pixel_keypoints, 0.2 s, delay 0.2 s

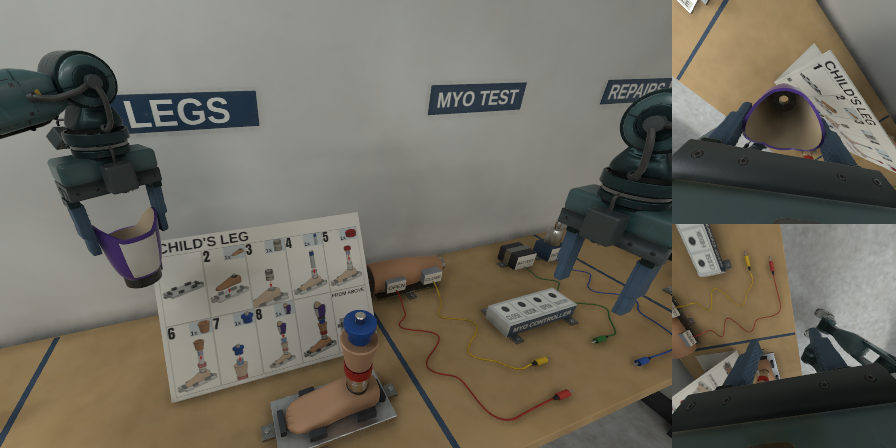R 334 81 410, 0 89 46, 37 42 -82, 64. L -308 14 469, -1 89 46, 62 -36 70, 83. Base. Camera 571, 0 -88 -47

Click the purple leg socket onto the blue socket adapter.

R792465500 L345368406398497358329502486 B500500500
